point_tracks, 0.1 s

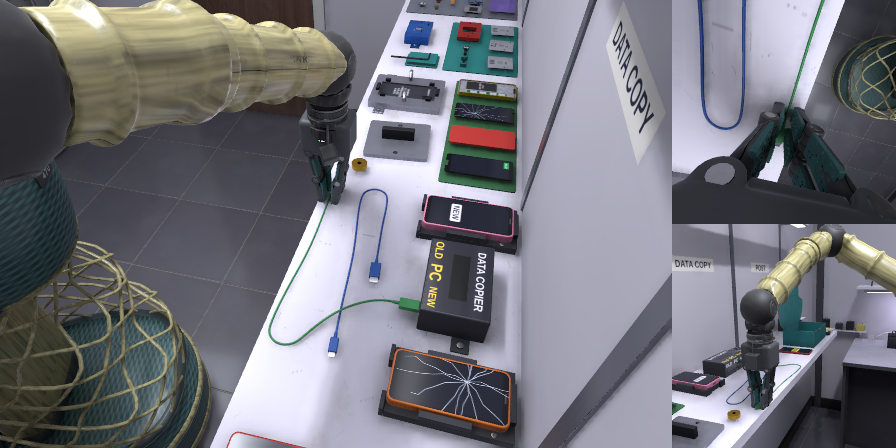R -8 -65 827, 3 70 72, -96 -17 21, 11. Camera 563, -3 -70 -72
0: (327.4, 128.5, 0.741)
1: (339.0, 187.4, 0.824)
2: (321.8, 184.6, 0.830)

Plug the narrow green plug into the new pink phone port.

0: (327.7, 129.7, 0.743)
1: (336.0, 187.9, 0.826)
2: (325.1, 186.1, 0.831)
